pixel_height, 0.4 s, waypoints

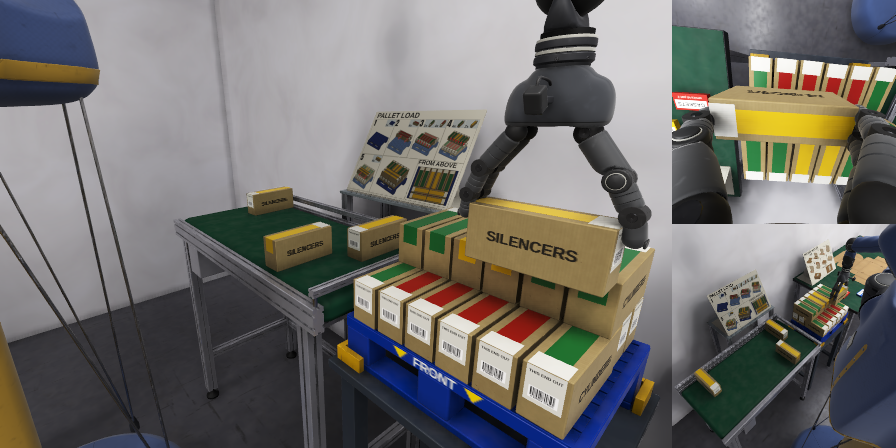R 257 135 449, 0 100 0, -66 0 76, 152, tips 0 -97 173, 15 94 175, -15 95 175. Base. Camera 372, -1 30 96, 100 2 0

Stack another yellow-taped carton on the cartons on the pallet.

R535259176500497500500t500529509i500476508m500477508 B500500500
